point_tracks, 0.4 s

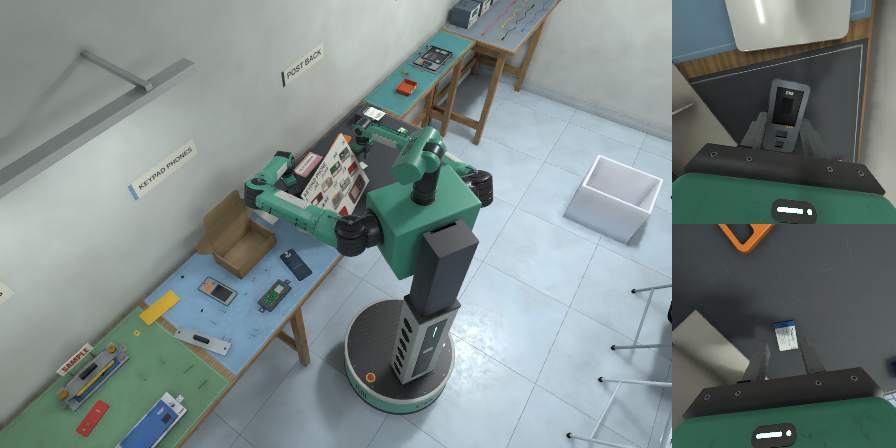R 131 -330 2241, 2 61 79, 75 -53 39, 45. L -228 -158 2103, 1 61 79, -53 -67 52, 49. Base. Camera 1622, -2 -61 -79
0: (361.3, 140.5, 2.146)
1: (356.0, 161.3, 2.228)
2: (365.3, 155.4, 2.254)
10: (284.9, 172.5, 2.008)
11: (284.2, 185.6, 2.121)
12: (291.0, 194.5, 2.085)
base: (0.000, 0.000, 0.000)

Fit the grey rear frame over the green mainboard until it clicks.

0: (361.3, 140.5, 2.146)
1: (356.0, 161.3, 2.228)
2: (365.3, 155.4, 2.253)
10: (278.6, 181.4, 1.912)
11: (277.8, 195.3, 2.023)
12: (285.7, 203.7, 1.991)
